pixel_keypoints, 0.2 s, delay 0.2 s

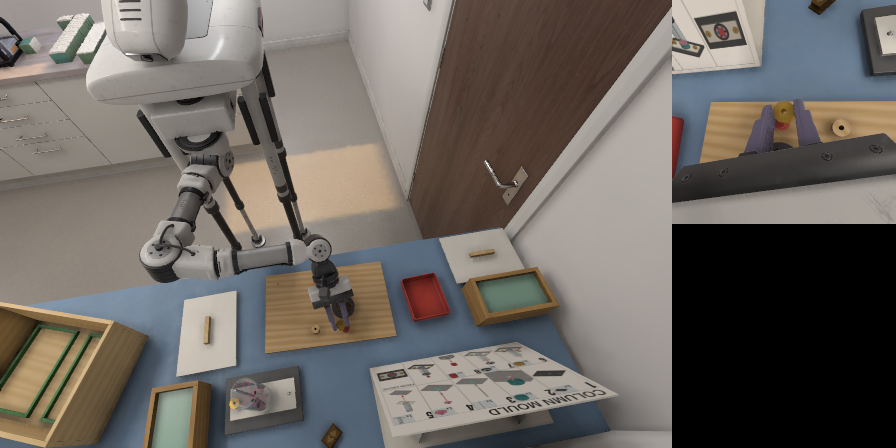R 11 272 844, 27 94 21, -94 30 -13, 25. Base. Camera 932, -5 -55 -83

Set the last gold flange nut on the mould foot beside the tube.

R480622467487683463479683471 B500500500
